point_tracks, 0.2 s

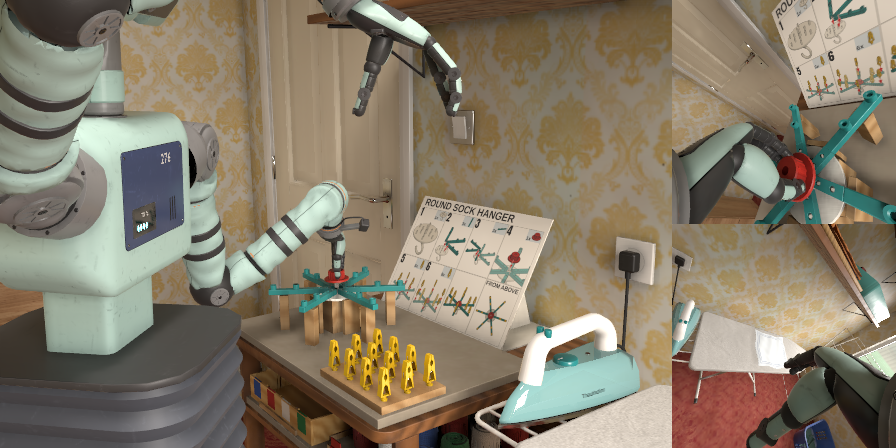R 74 -127 749, 3 98 20, 98 1 -20, 81, tips 13 -10 103, 18 89 104, 3 90 105. L 5 105 1554, 3 98 20, -6 20 -98, 27, tips 13 -18 104, 18 -57 105, 3 -59 106. Base. Camera 567, -3 -98 -20
0: (402.7, -11.1, 0.724)
1: (357.9, 106.3, 0.759)
2: (451.0, 104.3, 0.739)
3: (0.013, -0.010, 0.103)
4: (0.018, 0.089, 0.104)
5: (0.003, 0.090, 0.105)
10: (335.7, 217.5, 1.530)
11: (336.5, 272.8, 1.531)
12: (337.8, 267.2, 1.577)
13: (0.013, -0.018, 0.104)
14: (0.018, -0.057, 0.105)
15: (0.003, -0.059, 0.106)
base: (0.000, 0.000, 0.000)

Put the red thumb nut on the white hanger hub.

0: (402.7, -11.0, 0.724)
1: (357.9, 106.3, 0.759)
2: (451.0, 104.3, 0.739)
10: (335.6, 220.4, 1.532)
11: (336.7, 274.7, 1.540)
12: (337.5, 270.9, 1.571)
13: (0.013, -0.030, 0.102)
14: (0.018, -0.052, 0.104)
15: (0.004, -0.053, 0.104)
